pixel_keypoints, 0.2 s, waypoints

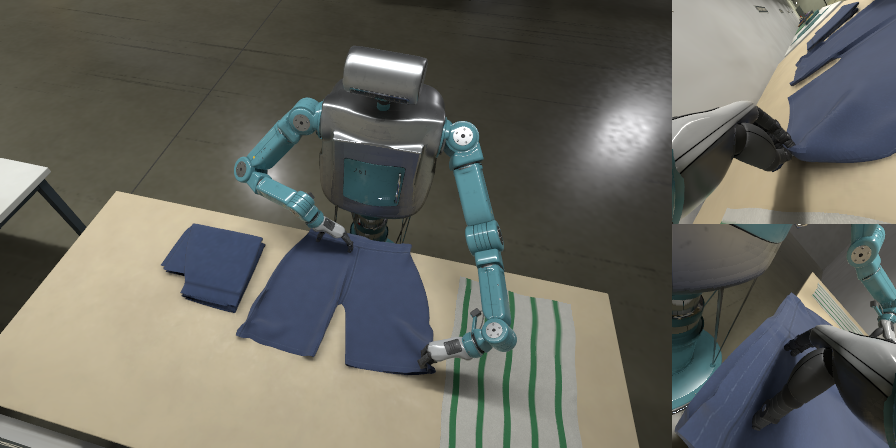R -7 69 1348, 0 61 79, 96 23 -18, 96, tips 15 -13 123, 21 106 124, 4 108 125. L 260 386 1072, -25 62 74, 95 2 30, 0, tips 9 -44 122, 21 -51 124, 3 -57 125. Base. Camera 1951, 1 -60 -80

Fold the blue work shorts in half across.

R498492509483516509513527510t501501500i500500500m501498501 L610668510593692509587693509t509476488i498516492m502512494 B500500500
